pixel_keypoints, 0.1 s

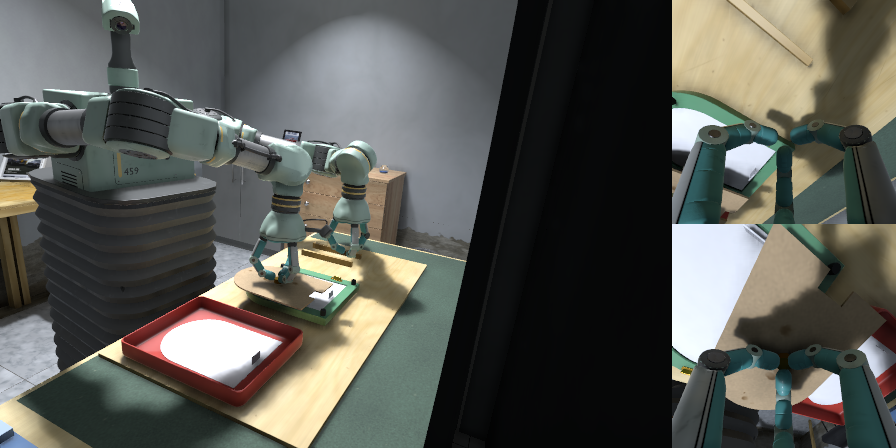R -122 119 830, -12 98 18, -37 13 -92, 12, tips 0 -14 132, 12 7 132, -12 7 133. L 30 76 995, -8 95 30, 76 -14 64, 16, tips 0 16 133, 13 -8 132, -14 -8 133. Base. Camera 443, 8 -95 -30

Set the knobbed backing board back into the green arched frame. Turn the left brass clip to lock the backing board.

R460496563458571555453575570t500507496i486496490m515494487 L519468538518531536513535536t500499500i500501500m500500500 B500500500
